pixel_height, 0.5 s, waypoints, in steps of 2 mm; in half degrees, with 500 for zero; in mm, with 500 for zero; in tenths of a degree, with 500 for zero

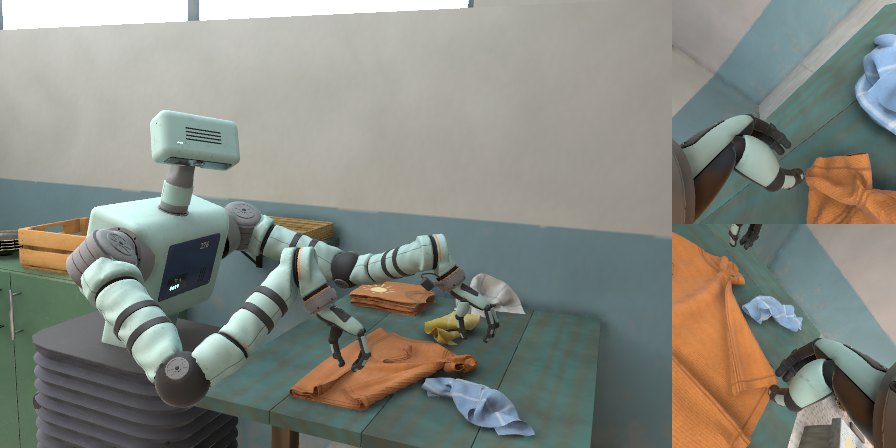R 33 449 1118, -1 100 0, 93 0 -36, 14, tips 14 28 102, 18 54 104, 3 57 104. L 311 447 1286, 3 100 -2, -96 4 28, 31, tips 13 -19 104, 18 -62 105, 3 -62 105. Base. Camera 1324, 0 16 99, 100 -3 0

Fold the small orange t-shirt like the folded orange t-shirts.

R356383413500493500513t499491502i500505502m500503501 L475358411501486505502t500502500i500499500m500500500 B500500500
